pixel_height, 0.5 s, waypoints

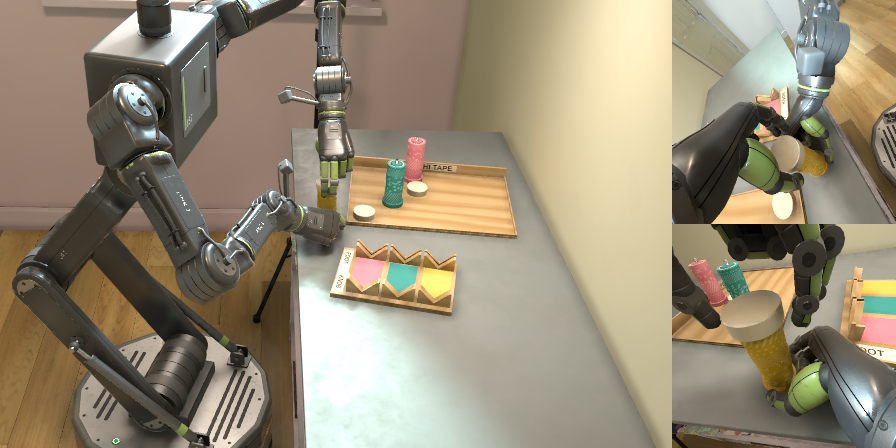R 34 1068 1573, 8 70 71, 99 0 -12, 29, tips 16 17 124, 16 77 126, 6 45 63, -10 43 56, -22 42 51. L 30 954 1576, 0 100 0, -14 0 99, 62, tips 15 -8 125, 24 -85 125, 6 -85 125, -10 -41 66, -22 -39 60. Base. Camera 1081, 3 56 83, 100 -5 0

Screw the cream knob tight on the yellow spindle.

R325225013500500500485t502530492i503471492m500500500r501500500l501499501 L326181127500416500499t500500500i500500500m500500500r500500500l500500499 B500500500
